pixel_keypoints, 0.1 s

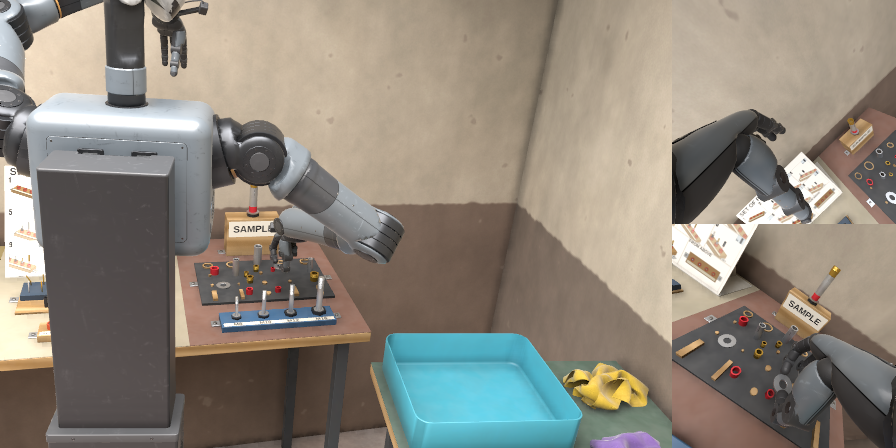R -150 114 1781, -20 92 33, -33 -39 86, 12, tips 18 25 108, 25 64 110, 6 44 66, -13 42 58. L -392 -386 1640, -9 92 38, 11 39 -92, 96, tips 17 13 122, 29 -106 123, 6 -107 125, -18 -107 121. Camera 875, 9 -92 -38

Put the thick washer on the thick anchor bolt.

R454503487447567491446562486t500502498i500495498m500500500r500500500 L341189500
